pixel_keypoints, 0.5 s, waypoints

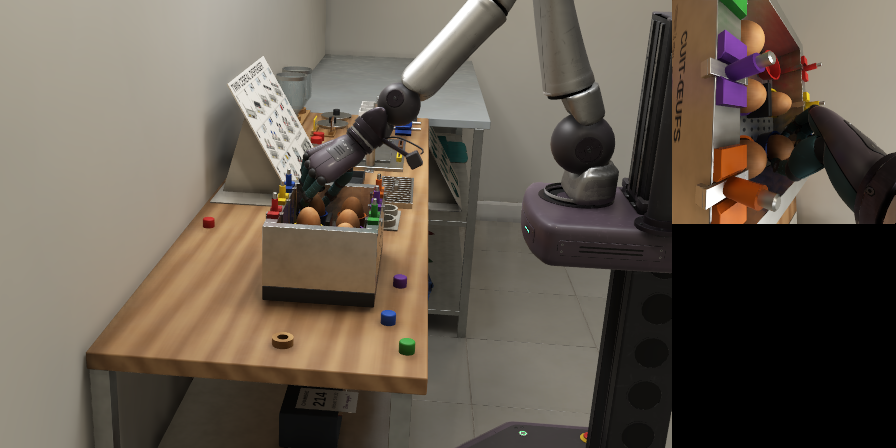R -39 -35 1592, -38 70 61, -72 20 -67, 21, tips 14 22 124, 15 71 126, 7 45 64, -10 42 58, -22 41 52. Base. Camera 593, 3 -94 -33

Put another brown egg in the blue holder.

R504372497489443499469450495t501495500i500507500m500499506r500499504l501499502 B500500500
